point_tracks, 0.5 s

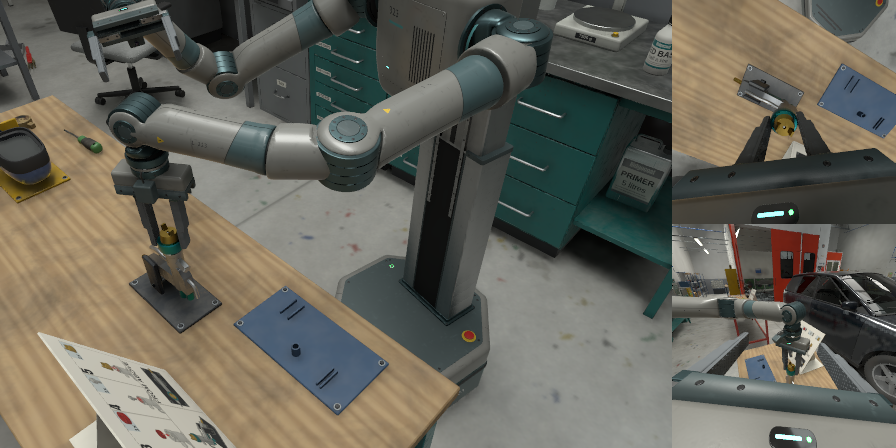R -368 -304 992, 38 74 -55, -92 34 -17, 128. L -319 29 1013, -1 75 66, 99 10 -10, 47. Base. Camera 889, 1 -75 -66
0: (129.3, 27.4, 1.058)
1: (177.8, 50.3, 1.004)
2: (100.2, 73.2, 0.979)
10: (155.6, 188.2, 0.934)
11: (186.0, 239.8, 1.009)
12: (152.5, 236.3, 1.016)
base: (0.000, 0.000, 0.000)

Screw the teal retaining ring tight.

0: (129.4, 27.3, 1.058)
1: (177.8, 50.2, 1.004)
2: (100.3, 73.1, 0.979)
10: (155.9, 188.3, 0.934)
11: (174.9, 247.5, 0.993)
12: (164.1, 229.0, 1.032)
